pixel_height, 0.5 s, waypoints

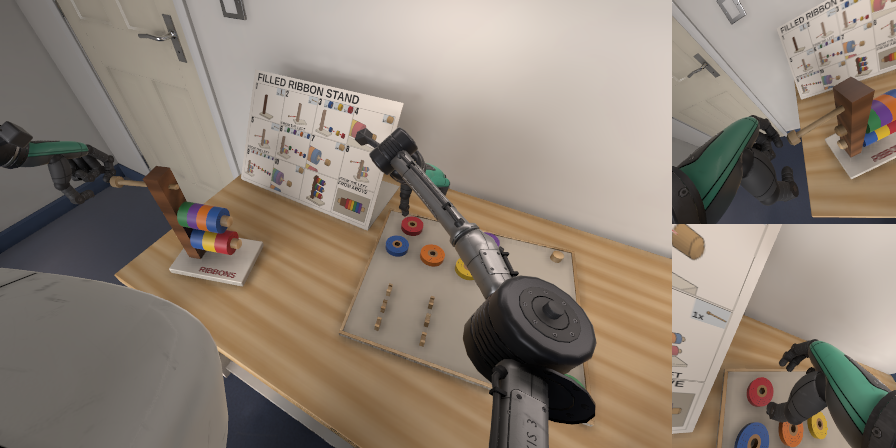R 162 511 542, 2 100 1, 80 -2 59, 57, tips 15 11 125, 24 83 125, 6 83 125, -10 40 66, -21 39 59. L -477 400 489, 17 98 -4, -24 0 -97, 19, tips 17 -24 106, 17 -71 108, 6 -44 74, -10 -40 66, -22 -39 59. Base. Camera 601, -3 72 69, 100 4 0

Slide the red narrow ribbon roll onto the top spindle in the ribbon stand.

R412220034501507502499t500500500r500500499l500500500 L103191203501500500501t500500500i500500500m500500500l501501500 B500500500
